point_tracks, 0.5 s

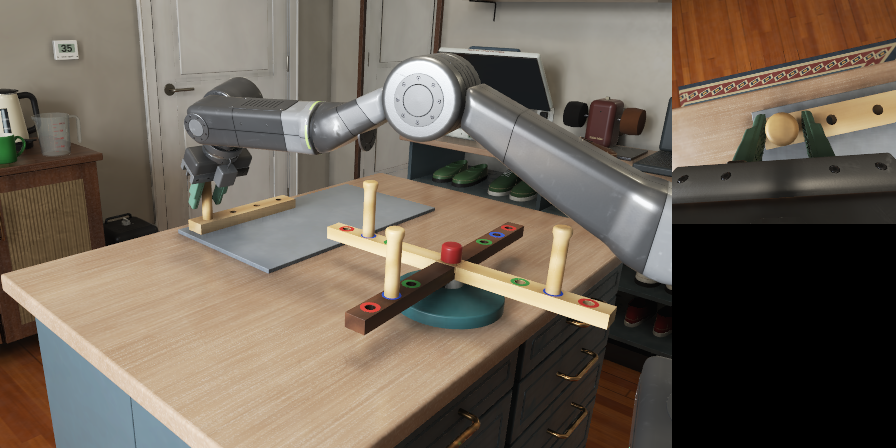R -245 -47 1108, -36 65 67, 77 -20 61, 38. Base. Camera 397, 3 -94 -33
0: (219.3, 150.9, 1.028)
1: (190.8, 200.6, 1.090)
2: (218.5, 195.3, 1.125)
base: (0.000, 0.000, 0.000)

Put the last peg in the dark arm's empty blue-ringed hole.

0: (219.3, 149.6, 1.029)
1: (200.1, 197.8, 1.102)
2: (209.7, 196.0, 1.114)
